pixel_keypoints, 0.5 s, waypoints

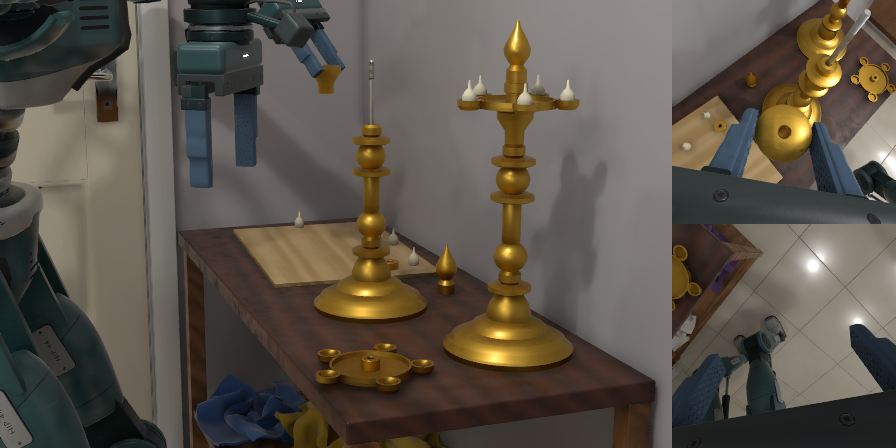R -110 -59 1082, 1 97 22, -27 22 -94, 110. L -16 -240 1671, 52 83 -20, -58 18 -79, 45. Base. Camera 1199, 0 -98 -22

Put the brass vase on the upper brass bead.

R385226500411394500364427500 L466121428514201443523199445 B500500500
